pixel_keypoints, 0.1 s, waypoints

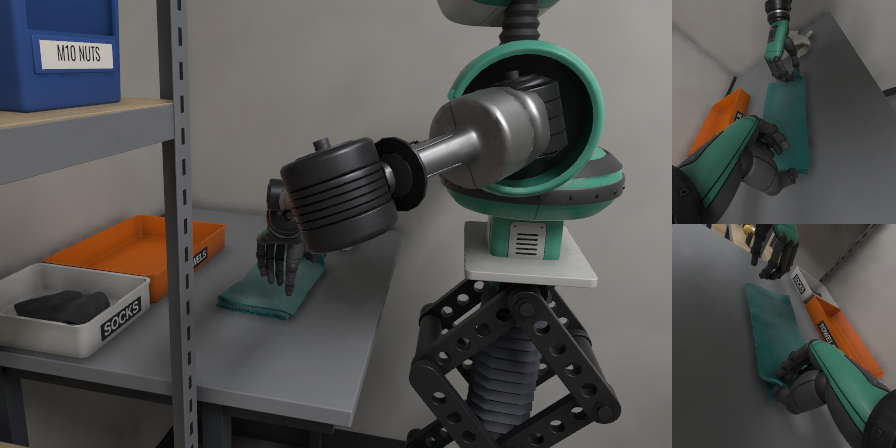R -43 72 1258, -11 96 25, -76 8 -64, 14, tips 16 34 124, 21 62 126, 4 63 125, -13 63 122, -29 65 111. L -89 109 1001, -6 95 31, 20 31 -93, 29, tips 15 -25 124, 21 -69 125, 4 -69 125, -13 -70 122, -27 -72 109. Base. Camera 470, 5 -96 -29

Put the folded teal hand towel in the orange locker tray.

R487470502490543506473546496t499489500i500510499m500507500r500506500l501506499 L453494499453596497448578501t500500500i500500500m500500500r500500500l500500500 B500500500
